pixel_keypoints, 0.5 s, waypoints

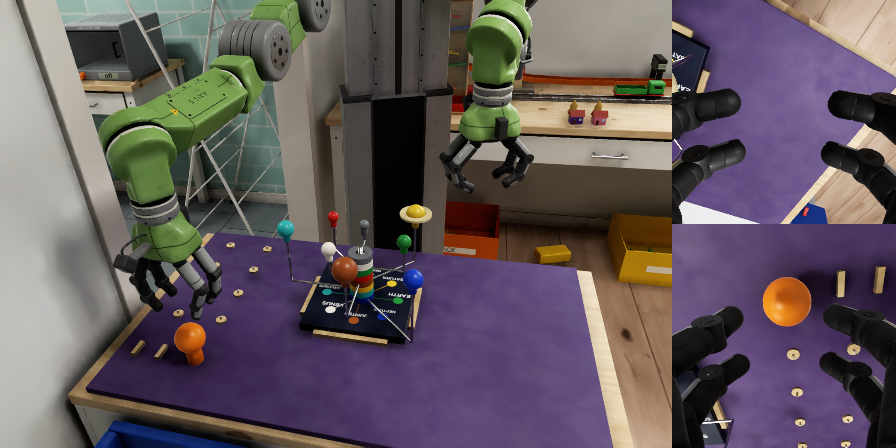R -231 114 788, 7 85 53, -94 -12 32, 51, tips 19 -33 147, 18 33 147, -18 33 147, -18 -33 147. L 255 -67 905, 6 85 52, 98 -15 13, 50, tips 19 33 132, 18 -33 132, -18 -33 132, -18 33 132. Base. Camera 1408, -6 -85 -52

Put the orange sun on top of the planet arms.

R335561538373660534332647533t500500500i500501500m500500500r500500500 L652342501666436501625445500t500500500i500500500m500499500r500501500 B500500500
